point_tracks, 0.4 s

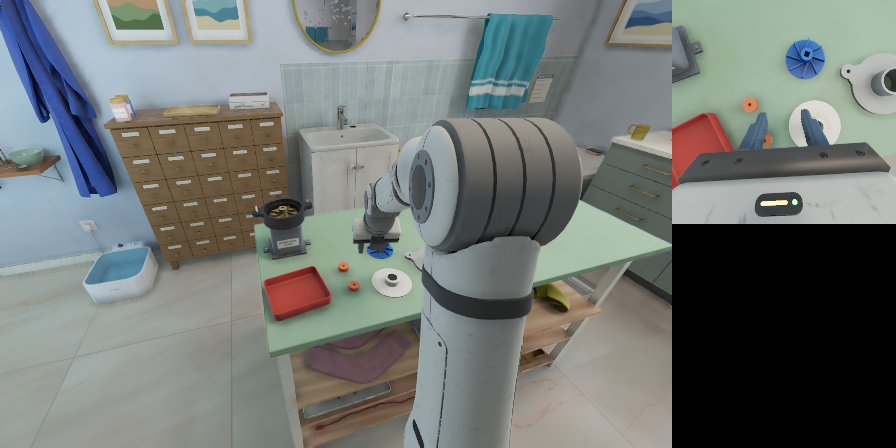R 96 66 785, -1 52 85, 100 -3 3, 46. Camera 1419, 0 -83 -55
0: (376.1, 224.5, 0.683)
1: (358.1, 247.6, 0.785)
2: (382.4, 246.9, 0.786)

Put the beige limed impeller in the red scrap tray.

0: (345.4, 197.7, 0.690)
1: (329.5, 224.6, 0.788)
2: (353.3, 222.6, 0.796)
